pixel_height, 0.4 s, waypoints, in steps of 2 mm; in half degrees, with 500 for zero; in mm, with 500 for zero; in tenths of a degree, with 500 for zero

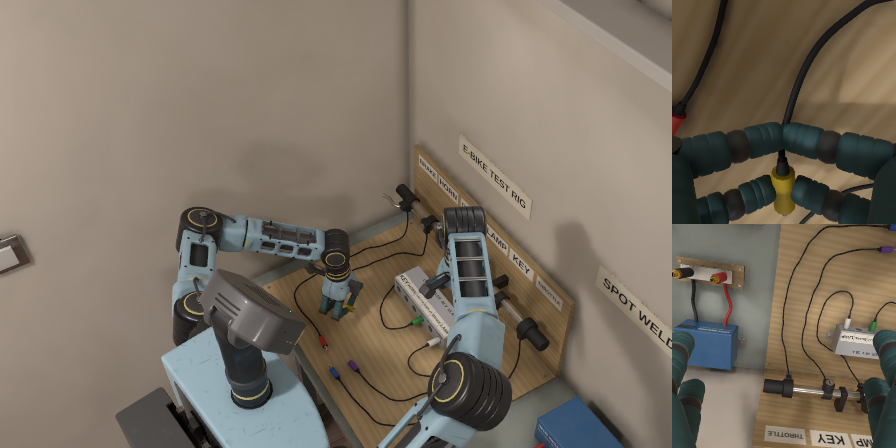R 142 1195 934, 0 100 0, -60 0 80, 112, tips 19 -66 131, 19 66 131, -19 66 131, -19 -66 131. L -98 1554 1230, 0 100 0, 51 0 86, 0, tips 19 5 108, 19 -6 109, -19 -11 108, -19 11 108. Base. Camera 2398, -5 71 70, 100 7 0

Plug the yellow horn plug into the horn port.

R458308601 L364303429500420499500t500485485i500522476m500522478r500479479 B500500500
